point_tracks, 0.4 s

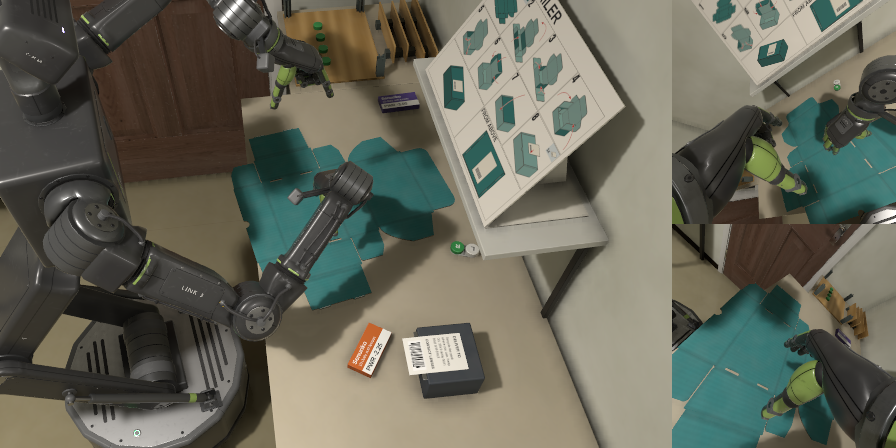R -20 -30 1364, -2 62 79, -30 -75 59, 96, tips 15 -11 123, 21 104 125, 4 105 125, -13 106 122, -28 104 103. L -64 -244 1212, -3 60 80, -95 24 -21, 68, tips 15 10 124, 15 -102 125, 6 -44 75, -10 -40 66, -22 -39 59. Base. Camera 1184, 2 -60 -80
0: (325.9, 171.6, 1.270)
1: (333.5, 229.6, 1.330)
2: (318.1, 190.0, 1.398)
3: (0.015, -0.011, 0.123)
4: (0.021, 0.104, 0.125)
5: (0.004, 0.105, 0.125)
6: (-0.013, 0.106, 0.122)
7: (-0.028, 0.104, 0.103)
10: (301.0, 45.3, 1.116)
11: (280.0, 101.1, 1.203)
12: (323.8, 92.1, 1.221)
13: (0.015, 0.010, 0.124)
14: (0.015, -0.102, 0.125)
15: (0.006, -0.044, 0.075)
16: (-0.010, -0.040, 0.066)
17: (-0.022, -0.039, 0.059)
base: (0.000, 0.000, 0.000)

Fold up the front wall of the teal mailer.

0: (321.1, 180.2, 1.336)
1: (327.4, 233.1, 1.399)
2: (314.1, 199.1, 1.460)
3: (0.015, 0.003, 0.126)
4: (0.021, 0.095, 0.126)
5: (0.004, 0.101, 0.125)
6: (-0.012, 0.100, 0.122)
7: (-0.028, 0.099, 0.105)
10: (283.7, 77.1, 1.187)
11: (270.8, 125.4, 1.277)
12: (299.4, 122.0, 1.287)
13: (0.015, -0.010, 0.114)
14: (0.015, -0.080, 0.109)
15: (0.006, -0.044, 0.074)
16: (-0.010, -0.040, 0.067)
17: (-0.021, -0.039, 0.060)
